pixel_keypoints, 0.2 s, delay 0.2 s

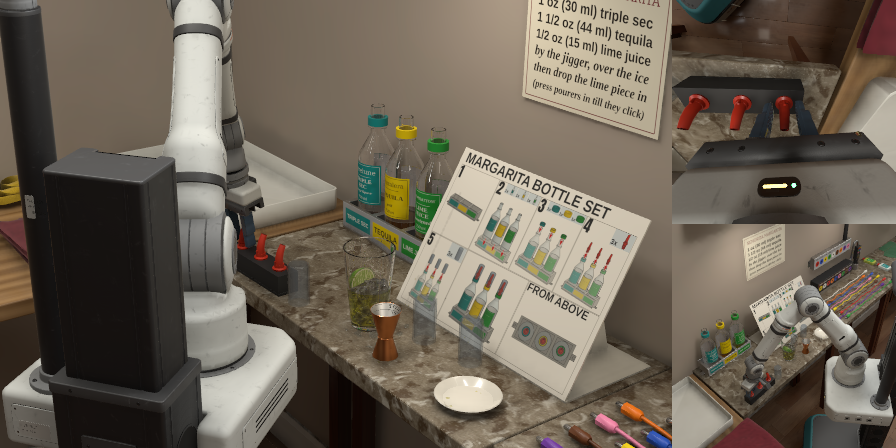R -179 25 2043, 12 86 49, -69 -28 66, 32. Base. Camera 865, 0 -92 -38

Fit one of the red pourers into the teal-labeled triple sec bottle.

R396439500410523506403518495 B500500500
